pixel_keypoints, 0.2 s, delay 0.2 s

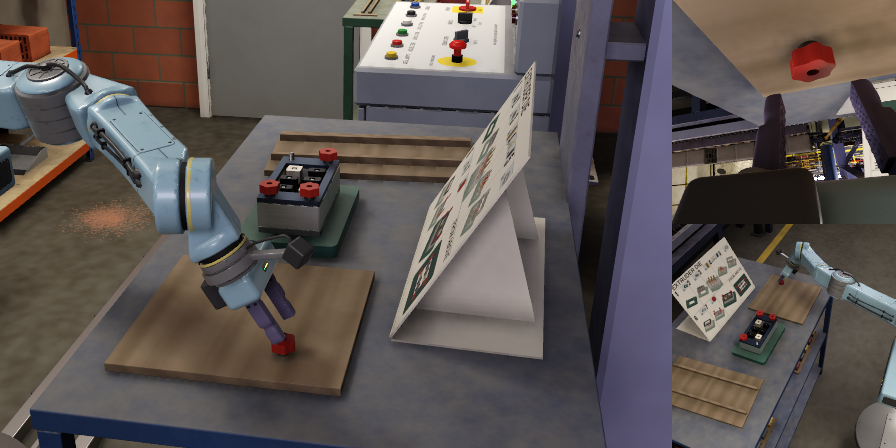R -71 126 1036, 50 81 30, 17 -43 89, 45. Base. Camera 615, 0 -90 -43

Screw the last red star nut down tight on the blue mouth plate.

R387559517435699519445658512 B500500500
